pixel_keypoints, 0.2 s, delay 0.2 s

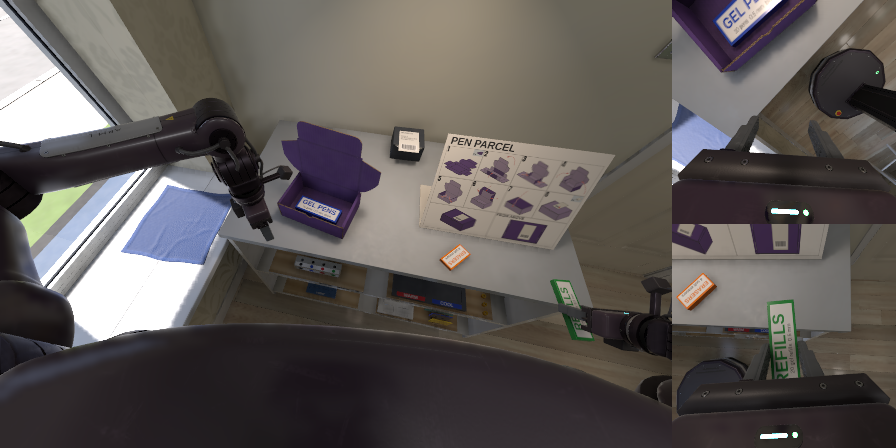R 567 204 573, 4 6 100, 100 8 -5, 39. L -185 0 625, 0 52 85, 43 77 -47, 71. Base. Camera 1487, 0 -52 -85

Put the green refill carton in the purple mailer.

R797655501726625500748628501 L414456500 B546572439
